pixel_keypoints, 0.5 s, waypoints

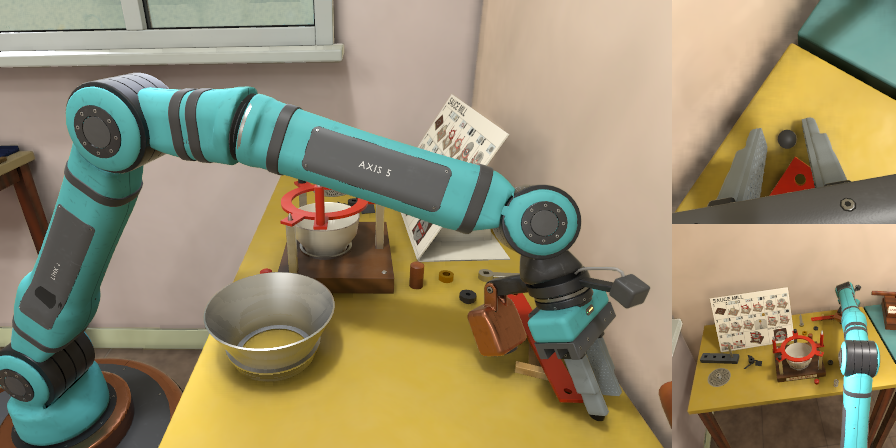R 317 203 537, 37 93 1, -74 30 -61, 33. Base. Camera 455, -2 -90 -43

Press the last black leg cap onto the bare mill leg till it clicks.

R723628513 B500500500
